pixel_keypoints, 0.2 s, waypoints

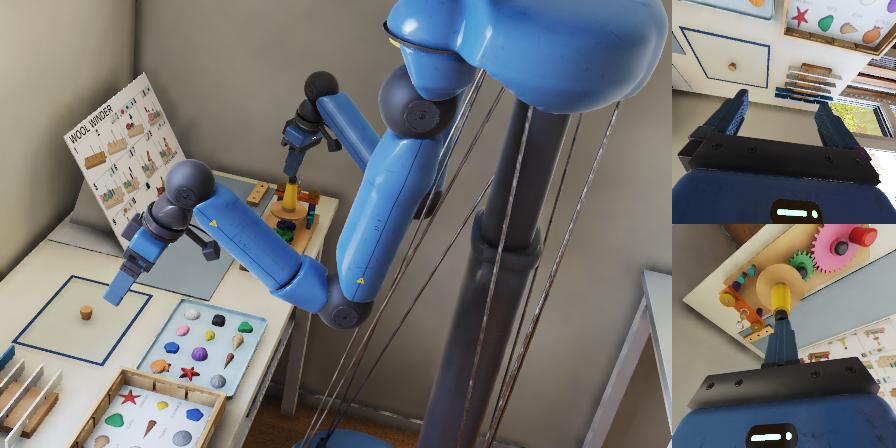R -105 -125 1959, -33 75 57, -52 36 -77, 0. L -342 90 1390, -55 67 50, -20 47 -86, 94. Base. Camera 1071, 15 -85 -50

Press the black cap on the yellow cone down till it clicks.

R469364504456425504451429504 L324506501277607501306553501 B500500500
